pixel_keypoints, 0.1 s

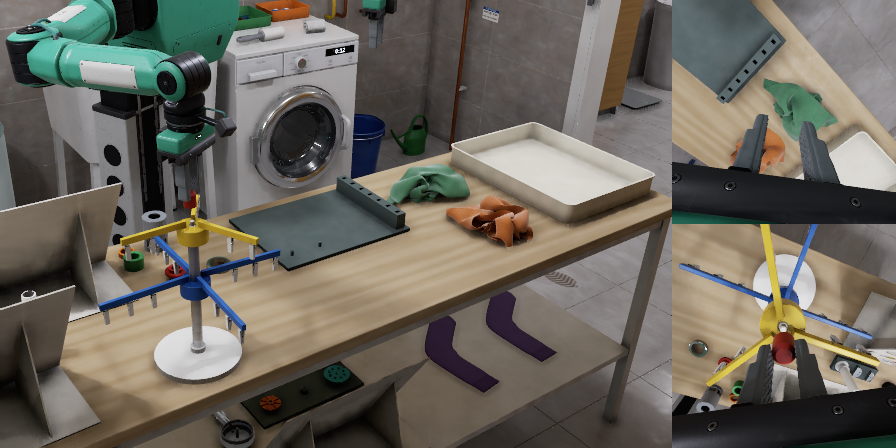R -258 -59 1447, -4 87 48, -40 43 -81, 21. L 100 -462 2080, -4 88 48, 34 -44 83, 31. Base. Camera 1017, 4 -88 -48

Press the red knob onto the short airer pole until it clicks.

R350357501357449494351456506 L541156500 B500500500
